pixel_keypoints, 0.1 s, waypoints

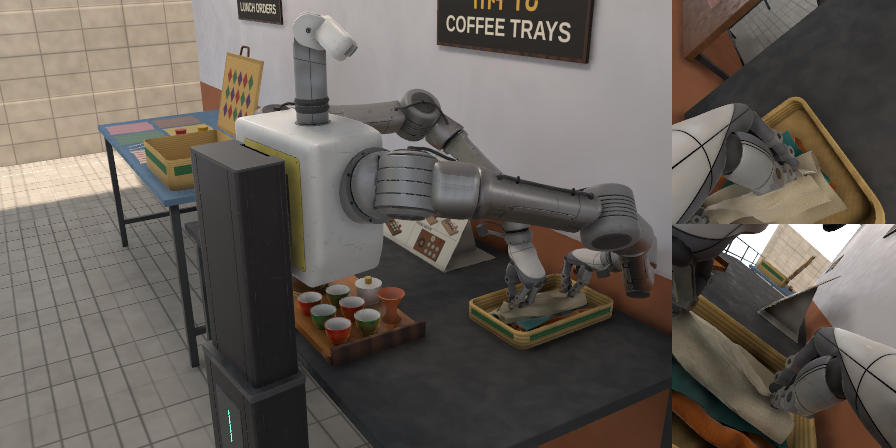R 587 164 1668, -10 79 60, -48 -57 67, 0, tips 17 42 135, 26 55 136, 6 55 136, -11 46 60. L 429 187 1599, -11 80 59, -47 -57 67, 0, tips 18 -45 134, 27 -56 136, 8 -55 135, -11 -46 60. Base. Camera 828, -4 -93 -36

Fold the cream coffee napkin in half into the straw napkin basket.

R747542499735599500729592500t501513494i498496498m500497496r500499503 L690557500673610500678618500t500491496i498503498m499501498r500501503 B500500500
